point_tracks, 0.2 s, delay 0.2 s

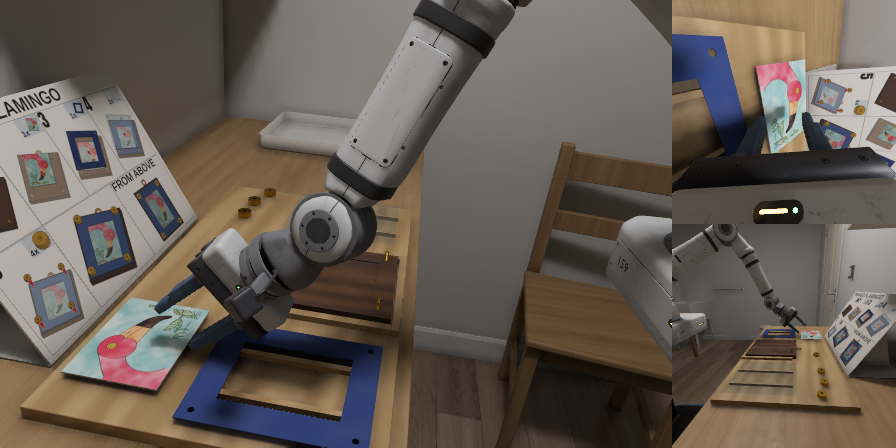R -176 112 599, -78 49 39, -60 -76 -24, 48. Camera 444, 8 -90 -44
0: (258.2, 273.0, 0.553)
1: (202.7, 340.6, 0.608)
2: (163.3, 298.7, 0.591)

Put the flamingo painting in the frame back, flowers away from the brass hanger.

0: (250.2, 284.3, 0.566)
1: (189.4, 344.7, 0.619)
2: (153.8, 301.5, 0.600)
